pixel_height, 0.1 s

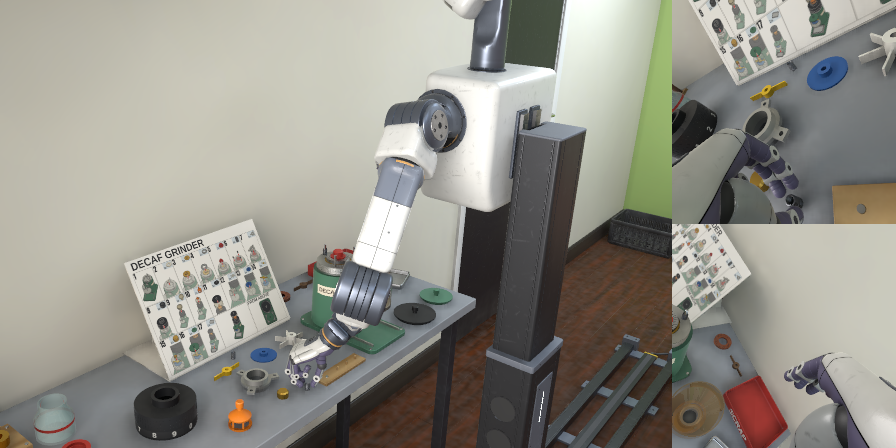R 200 566 1971, 0 100 0, -99 0 16, 96, tips 15 -12 123, 21 106 124, 4 106 125, -13 107 122, -28 104 102. L -41 936 1418, 0 100 -1, 98 0 -20, 15, tips 15 -32 124, 24 -62 125, 6 -62 125, -10 -40 66, -21 -39 59. Base. Camera 961, 1 36 93, 100 -3 0

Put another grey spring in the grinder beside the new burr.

R399166396t500500500i500500500r500500500 L307382020500500500492t500496500i500505500m500505500l500500500
